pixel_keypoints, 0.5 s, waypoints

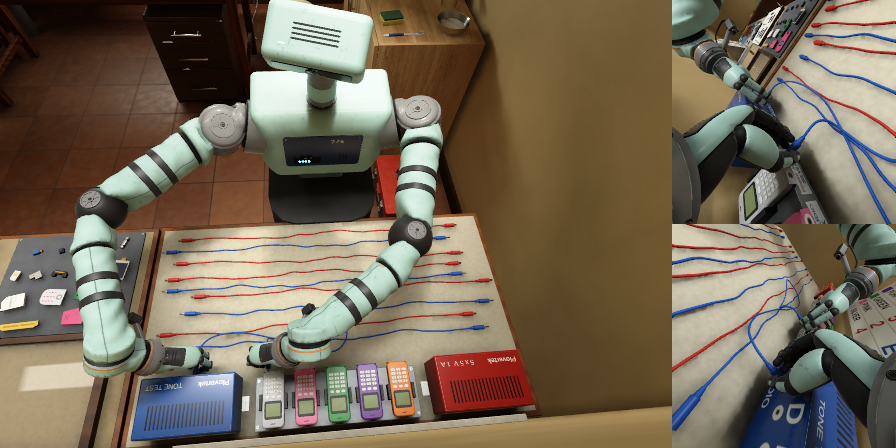R -304 308 783, -3 59 81, 100 -4 7, 12, tips 12 26 105, 20 51 105, 5 51 106. L -150 302 789, -3 58 81, 100 -4 6, 12, tips 14 -27 104, 19 -51 105, 7 -51 106. Base. Camera 892, 4 -51 -86

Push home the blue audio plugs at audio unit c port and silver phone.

R353625595353695514370693515t500498500i500504501m500504500 L428617599441686519424687518t499502500i501497500m499496499 B500500500
